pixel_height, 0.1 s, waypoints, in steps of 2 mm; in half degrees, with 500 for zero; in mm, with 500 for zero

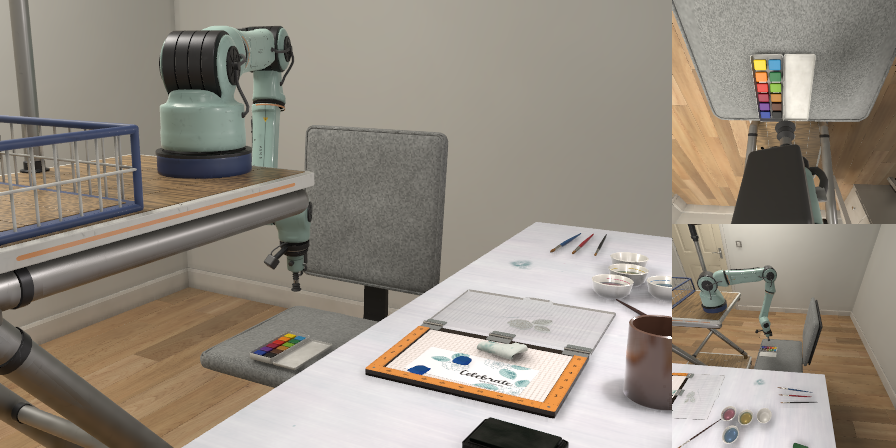R -98 568 1715, 1 99 12, 95 3 -32, 40. Camera 1193, 0 23 97, 100 0 0

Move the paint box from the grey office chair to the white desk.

R297300300495494500500
